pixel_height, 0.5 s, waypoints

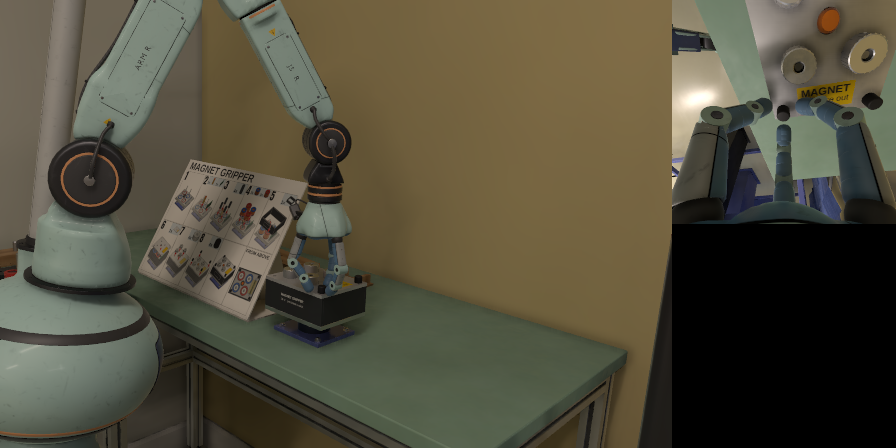R -8 351 1093, 2 100 0, 99 -2 12, 29, tips 0 -23 146, 20 12 146, -19 11 146. Base. Camera 472, 1 22 98, 100 -5 0

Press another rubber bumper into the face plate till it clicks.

R330246180500500500499t500500500i500500500m500500500 B500500500
